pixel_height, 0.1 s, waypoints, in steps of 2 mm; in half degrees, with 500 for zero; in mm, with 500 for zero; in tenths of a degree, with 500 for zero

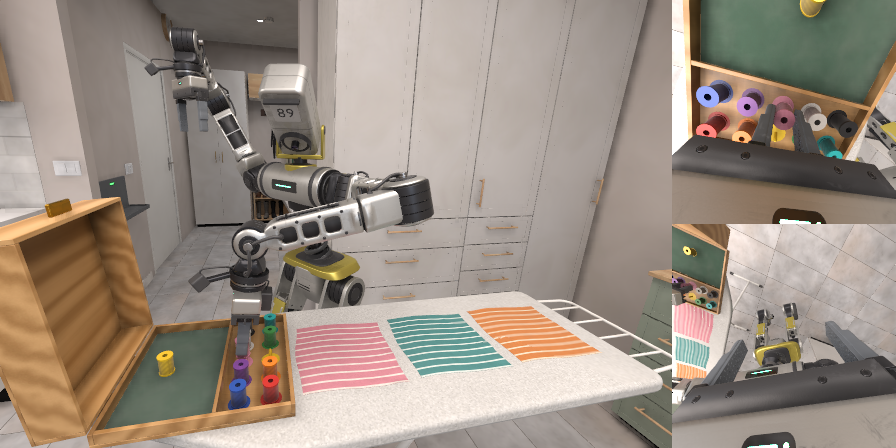R -391 -28 877, 0 100 0, -74 0 67, 110. L -171 378 509, -13 99 -3, -24 -1 97, 25. Base. Camera 1310, 1 26 97, 100 -2 0

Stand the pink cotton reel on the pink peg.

L242346461499501500495 B500500500
